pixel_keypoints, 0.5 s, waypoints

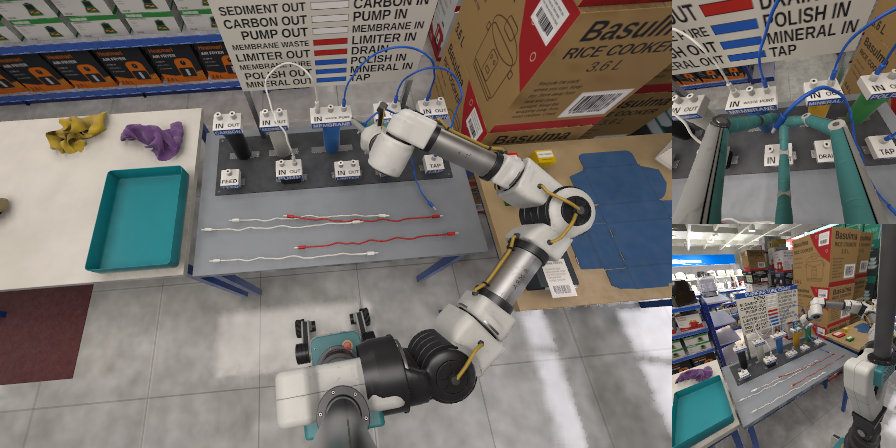R 89 -294 852, -9 -51 86, 83 44 35, 5, tips 0 -16 198, 4 3 196, -5 3 196. Base. Camera 1737, 0 -36 -93

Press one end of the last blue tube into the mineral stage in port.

R549358508535335498549344502t500534485i489475490m513475489 B500500500
